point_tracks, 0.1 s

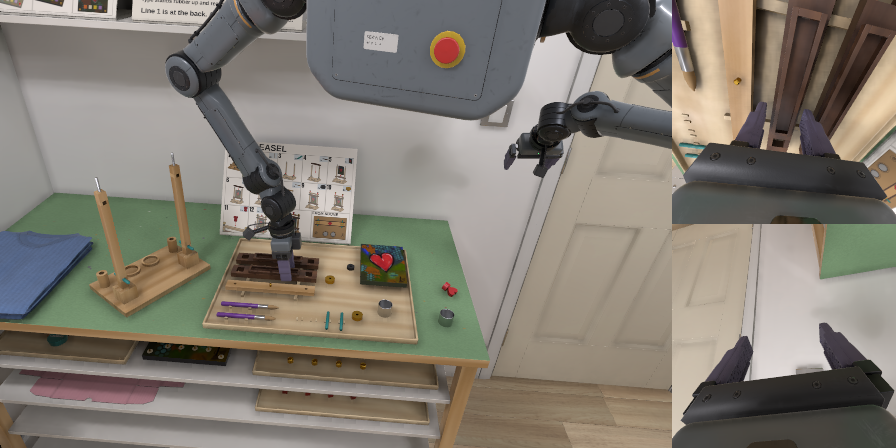R 513 -162 1190, 10 32 94, -99 -2 11, 94. L -134 128 1225, 5 85 52, 6 -52 85, 48. Base. Camera 1593, 5 -85 -52
0: (541.4, 140.2, 1.077)
1: (548.6, 162.4, 1.183)
2: (504.2, 162.3, 1.196)
10: (281.5, 232.6, 1.163)
11: (288.3, 261.9, 1.254)
12: (284.6, 276.9, 1.196)
base: (0.000, 0.000, 0.000)

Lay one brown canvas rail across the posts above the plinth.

0: (541.4, 140.2, 1.077)
1: (548.6, 162.4, 1.183)
2: (504.3, 162.3, 1.196)
10: (281.6, 236.0, 1.169)
11: (288.3, 264.9, 1.260)
12: (284.7, 280.0, 1.202)
